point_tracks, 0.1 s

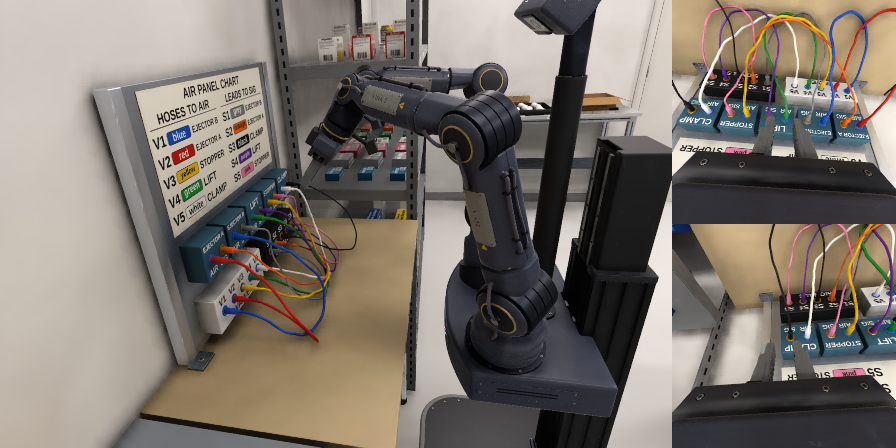R -32 -214 1158, -49 73 48, -22 43 -88, 23. L -66 -105 930, -49 72 48, -21 44 -88, 23. Base. Camera 1441, -7 -91 -42
0: (345.0, 113.1, 1.101)
1: (325.8, 146.8, 1.177)
2: (322.1, 150.8, 1.139)
10: (332.0, 134.6, 0.872)
11: (303.9, 180.8, 0.911)
12: (309.0, 174.6, 0.949)
base: (0.000, 0.000, 0.000)

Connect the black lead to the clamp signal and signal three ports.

0: (345.2, 113.2, 1.097)
1: (325.9, 147.0, 1.173)
2: (322.2, 151.0, 1.135)
10: (330.7, 134.8, 0.866)
11: (302.5, 181.4, 0.904)
12: (307.7, 175.2, 0.942)
